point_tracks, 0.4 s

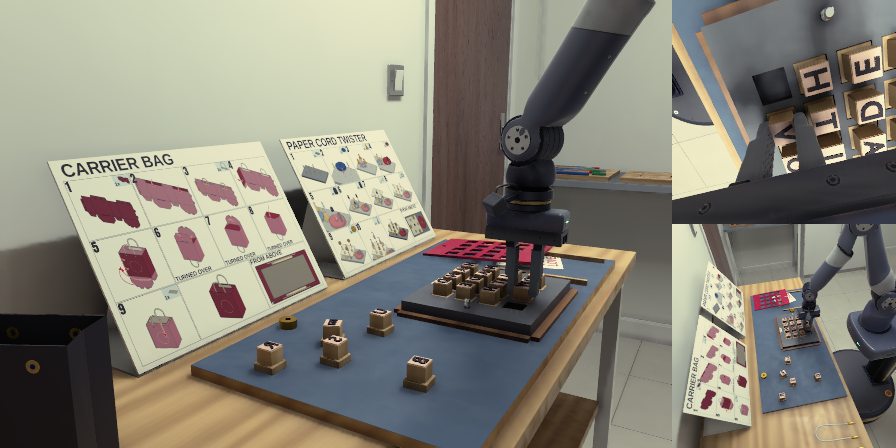R 285 95 897, 1 98 20, -84 -10 54, 22. Base. Camera 337, -1 -98 -20
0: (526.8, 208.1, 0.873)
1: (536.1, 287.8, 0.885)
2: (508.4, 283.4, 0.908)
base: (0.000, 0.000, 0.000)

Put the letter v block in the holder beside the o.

0: (526.7, 208.4, 0.872)
1: (541.3, 289.0, 0.881)
2: (503.7, 283.0, 0.911)
